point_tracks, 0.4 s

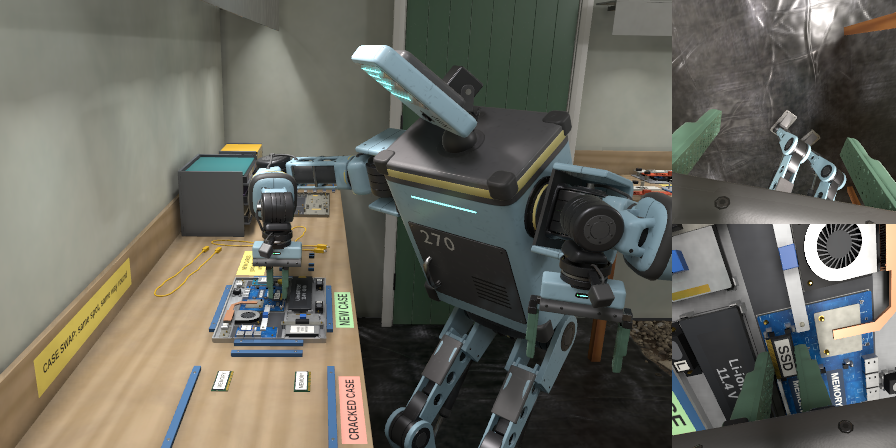R -137 162 1410, -2 96 28, -100 -1 -3, 21. L 358 198 901, -1 96 28, -94 -11 33, 110. Base. Camera 591, 1 -96 -28
0: (276.5, 243.3, 1.377)
1: (285.6, 291.7, 1.411)
2: (268.1, 291.5, 1.410)
10: (582.2, 280.0, 0.868)
11: (527.1, 346.6, 0.923)
12: (619.2, 362.3, 0.880)
base: (0.000, 0.000, 0.000)

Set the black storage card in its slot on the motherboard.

0: (276.5, 248.4, 1.380)
1: (284.8, 296.5, 1.414)
2: (268.8, 296.4, 1.413)
